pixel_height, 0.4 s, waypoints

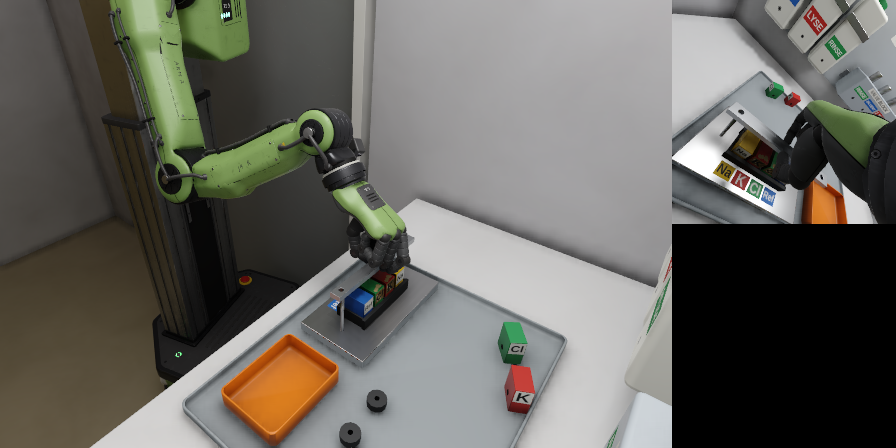R 60 447 535, -7 99 -15, 77 -4 -64, 5, tips 18 32 106, 18 61 108, 7 44 64, -10 42 57. Camera 537, 0 56 83, 100 0 0

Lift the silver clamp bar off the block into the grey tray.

R373268093500500500495t500504498i501495497m500501499r500501499
